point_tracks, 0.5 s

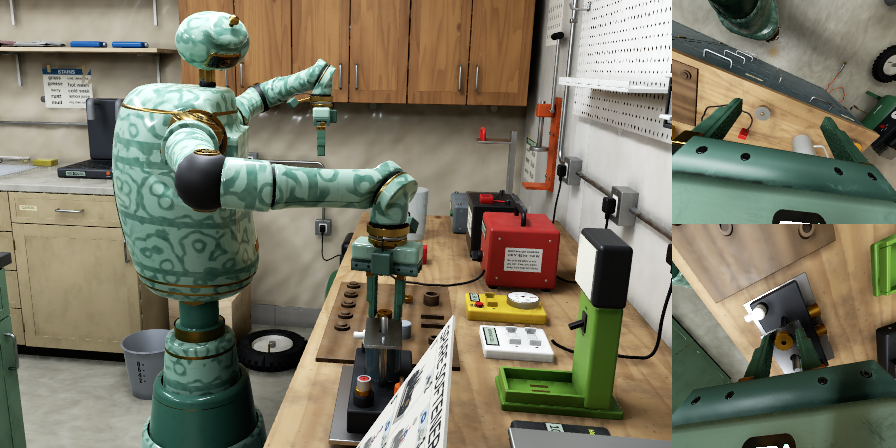R 83 147 1061, -1 97 24, 95 9 -30, 33. L -44 -219 1831, -1 97 24, -4 -24 97, 110. Base. Camera 542, 1 -97 -24
0: (386.6, 241.5, 1.032)
1: (369.3, 307.9, 1.069)
2: (399.6, 311.8, 1.054)
10: (320.2, 106.2, 1.802)
11: (319.5, 145.3, 1.894)
12: (320.3, 151.0, 1.768)
base: (0.000, 0.000, 0.000)

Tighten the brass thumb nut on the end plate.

0: (386.2, 241.0, 1.033)
1: (368.9, 309.3, 1.062)
2: (400.2, 309.8, 1.061)
10: (320.2, 106.3, 1.802)
11: (319.5, 145.3, 1.894)
12: (320.3, 151.0, 1.768)
